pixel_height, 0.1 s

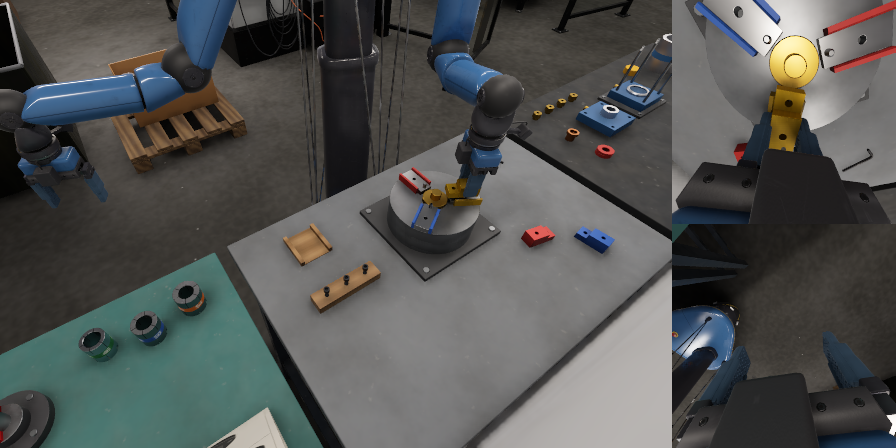R -591 594 586, 0 100 0, -99 0 -17, 94. L 296 586 609, 0 100 1, -6 0 100, 32. Base. Camera 715, -1 76 65, 100 1 0

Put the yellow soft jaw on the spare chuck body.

R077196121 L466186124500500500468 B500500500
